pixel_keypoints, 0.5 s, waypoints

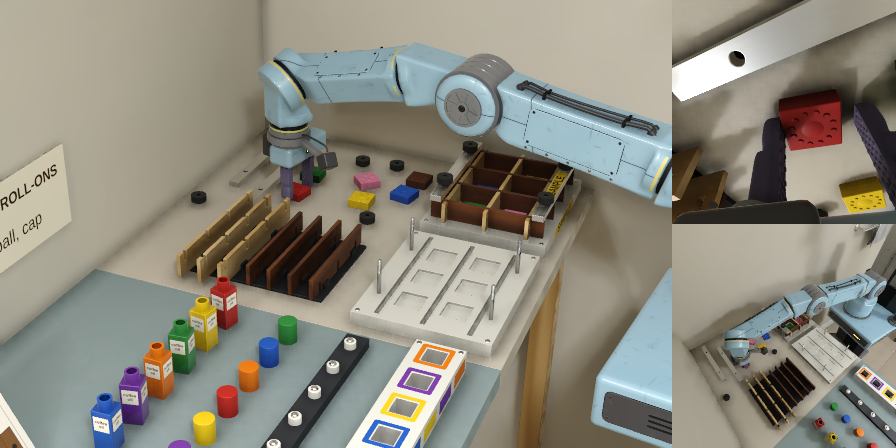R -76 -55 1844, -1 88 48, 56 -39 73, 45. Camera 855, 1 -88 -48

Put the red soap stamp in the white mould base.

R452347500444455503460441496
